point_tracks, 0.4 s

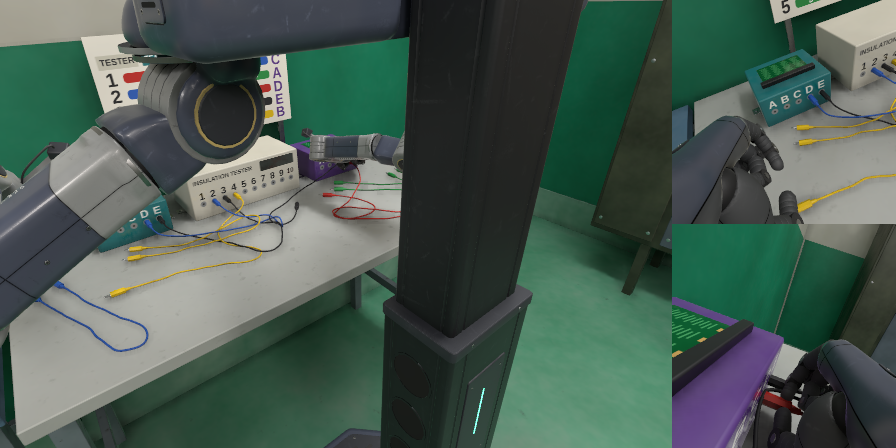R 47 -199 1339, 8 45 89, 71 -65 26, 0, tips 17 35 106, 19 56 108, 7 44 71, -10 40 63, -21 39 56. L -455 25 747, 37 67 64, 55 40 -73, 12, tips 17 -28 106, 17 -66 108, 6 -43 74, -10 -40 66, -21 -39 60. Base. Camera 532, -3 -87 -50
0: (347.2, 140.3, 1.233)
1: (347.1, 165.0, 1.337)
2: (351.3, 161.3, 1.342)
3: (0.017, 0.035, 0.106)
4: (0.019, 0.056, 0.108)
5: (0.007, 0.044, 0.071)
6: (-0.010, 0.040, 0.063)
7: (-0.021, 0.039, 0.056)
10: (34.7, 189.8, 0.670)
11: (90.6, 240.3, 0.735)
12: (89.0, 233.0, 0.758)
13: (0.017, -0.028, 0.106)
14: (0.017, -0.066, 0.108)
15: (0.006, -0.043, 0.074)
16: (-0.010, -0.040, 0.066)
17: (-0.021, -0.039, 0.060)
base: (0.000, 0.000, 0.000)

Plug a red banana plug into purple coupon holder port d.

0: (344.3, 139.4, 1.237)
1: (344.9, 163.8, 1.342)
2: (349.2, 160.2, 1.347)
3: (0.020, 0.057, 0.092)
4: (0.023, 0.035, 0.093)
5: (0.007, 0.044, 0.067)
6: (-0.010, 0.040, 0.059)
7: (-0.021, 0.040, 0.054)
10: (34.6, 189.9, 0.669)
11: (90.5, 240.3, 0.735)
12: (88.9, 233.0, 0.758)
13: (0.017, -0.027, 0.106)
